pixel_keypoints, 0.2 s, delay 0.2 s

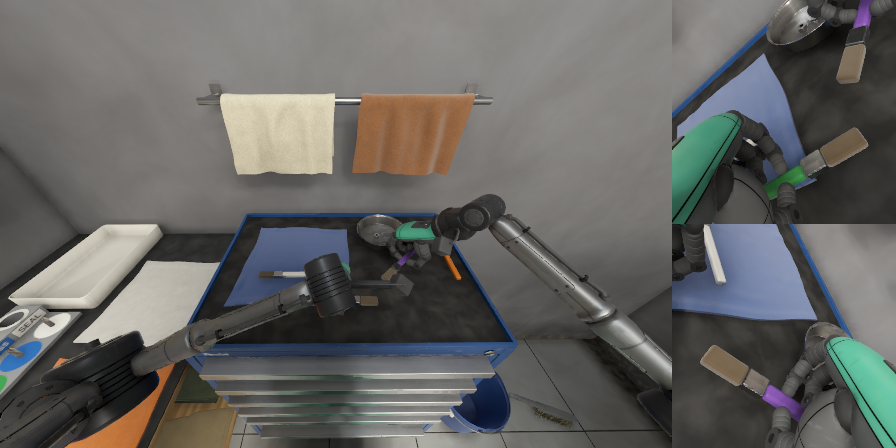R 167 94 555, 0 79 62, -71 -43 55, 3, tips 18 33 106, 18 58 108, 6 44 65, -10 42 57, -22 42 52. L 8 167 489, 0 79 61, 0 61 -79, 3, tips 18 -33 107, 19 -58 108, 6 -44 64, -10 -41 58, -22 -41 52. Base. Head 0 36. Camera 578, 0 -79 -61

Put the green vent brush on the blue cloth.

R576498500569558504563552496t500502499i501495497m500500501r500500500l501500500 L477526591480586585480578572t500498499i501505498m500500500r500500500l501500500 B500500500 E499500
